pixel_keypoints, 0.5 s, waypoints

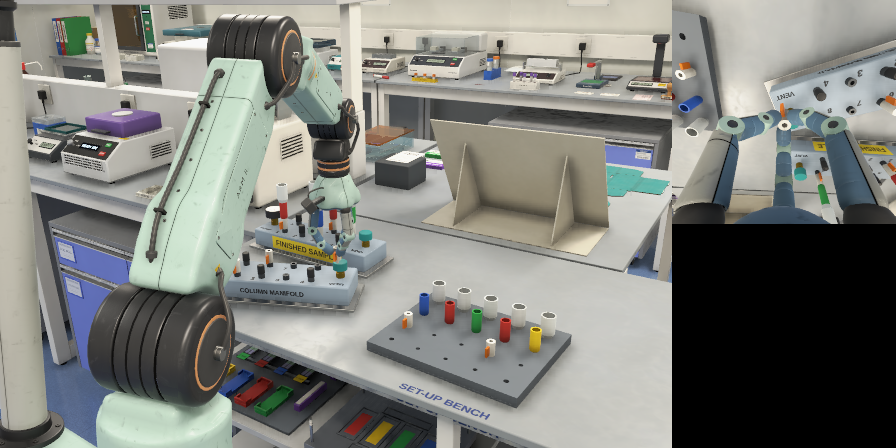R 2 45 1266, 4 93 37, -49 -30 82, 9, tips 0 -12 145, 11 6 146, -11 6 146. Base. Camera 635, -4 -93 -37

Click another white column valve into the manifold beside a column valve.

R457428552463514554457510547t500508496i488494493m512494493
